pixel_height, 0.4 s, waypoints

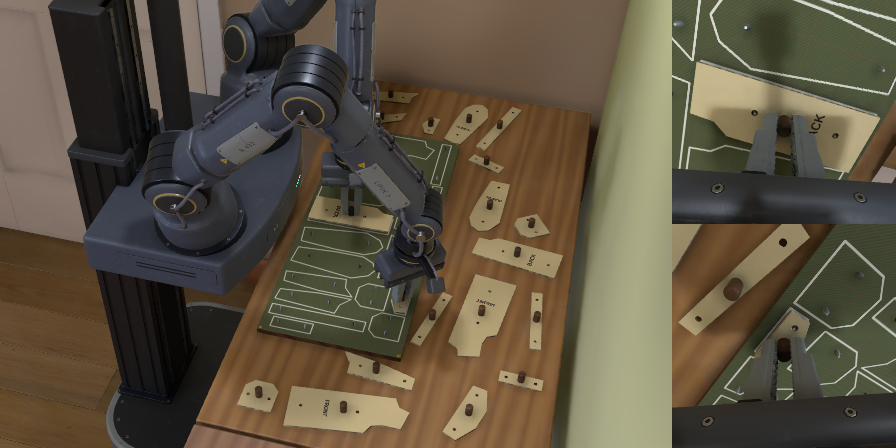R 123 1255 1161, -7 98 16, -90 0 -44, 11. L 36 1256 1384, 1 100 1, -100 1 4, 11. Base. Camera 1294, 0 68 73, 100 0 0

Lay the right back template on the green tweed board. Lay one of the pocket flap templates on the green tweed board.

R401294033500500500489 L350209033500500500489 B500500500
